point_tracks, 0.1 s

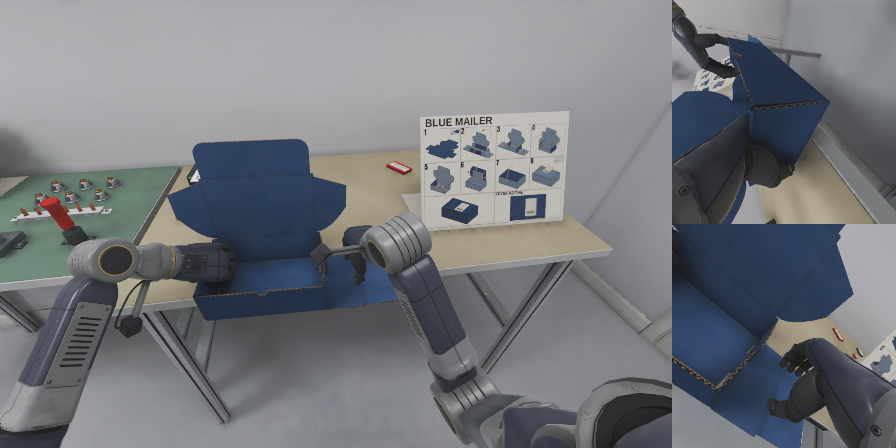R 39 91 602, -3 70 72, -20 -71 68, 51, tips 15 14 124, 21 79 125, 4 80 126, -12 79 121, -27 81 109. L -266 106 633, -17 16 97, -99 -3 -17, 11, tips 14 -34 124, 21 -64 125, 4 -55 125, -13 -56 121, -28 -57 110. Base. Camera 1361, 0 -78 -62
0: (358.3, 226.9, 0.516)
1: (357.3, 279.2, 0.578)
2: (349.2, 252.6, 0.626)
3: (0.015, 0.014, 0.124)
4: (0.021, 0.079, 0.125)
5: (0.004, 0.080, 0.126)
6: (-0.012, 0.079, 0.121)
7: (-0.027, 0.081, 0.109)
10: (201.6, 270.1, 0.516)
11: (209.8, 269.9, 0.630)
12: (224.4, 270.0, 0.635)
13: (0.014, -0.034, 0.124)
14: (0.021, -0.064, 0.125)
15: (0.004, -0.055, 0.125)
16: (-0.013, -0.056, 0.121)
17: (-0.028, -0.057, 0.110)
base: (0.000, 0.000, 0.000)

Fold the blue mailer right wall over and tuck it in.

0: (389.8, 232.0, 0.488)
1: (384.6, 283.0, 0.558)
2: (367.3, 255.6, 0.597)
10: (202.0, 272.2, 0.519)
11: (212.7, 271.2, 0.634)
12: (222.0, 271.2, 0.637)
13: (0.015, -0.043, 0.122)
14: (0.021, -0.061, 0.124)
15: (0.004, -0.051, 0.124)
